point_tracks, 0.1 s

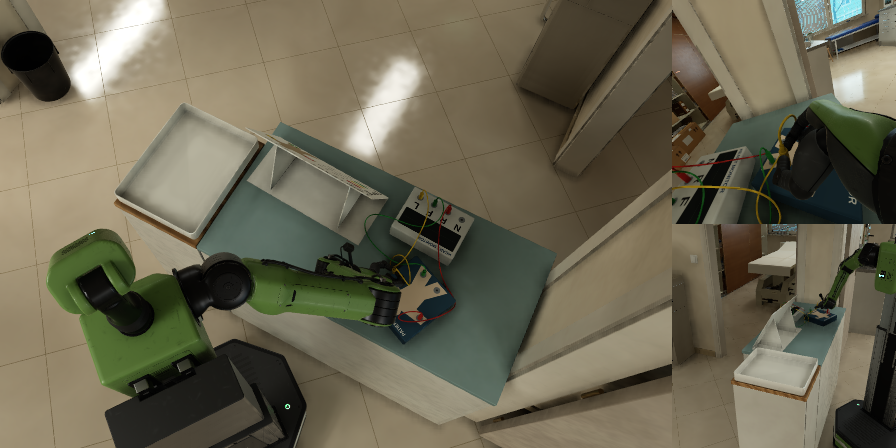R 169 131 1647, 58 -27 77, 71 64 -30, 2, tips 18 34 106, 19 57 108, 7 45 65, -10 42 58. Base. Camera 2526, 3 -39 -92
0: (372.4, 284.3, 1.554)
1: (391.9, 266.8, 1.650)
2: (397.6, 272.0, 1.644)
3: (0.018, 0.034, 0.106)
4: (0.019, 0.057, 0.108)
5: (0.007, 0.045, 0.065)
6: (-0.010, 0.042, 0.058)
base: (0.000, 0.000, 0.000)

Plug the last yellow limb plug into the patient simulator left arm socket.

0: (375.2, 288.6, 1.571)
1: (392.0, 273.8, 1.673)
2: (397.4, 278.4, 1.667)
3: (0.017, 0.038, 0.104)
4: (0.019, 0.053, 0.106)
